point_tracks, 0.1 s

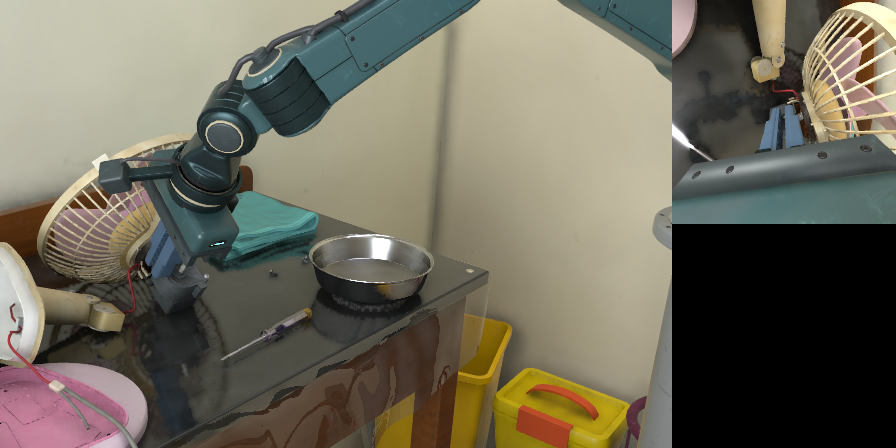R -186 40 881, -43 61 66, -49 -78 40, 6. Camera 426, 4 -94 -35
0: (196.3, 188.5, 0.801)
1: (164.9, 270.2, 0.876)
2: (155.0, 250.7, 0.886)

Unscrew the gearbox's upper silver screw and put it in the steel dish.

0: (195.2, 187.8, 0.802)
1: (162.3, 270.0, 0.875)
2: (155.6, 249.4, 0.888)
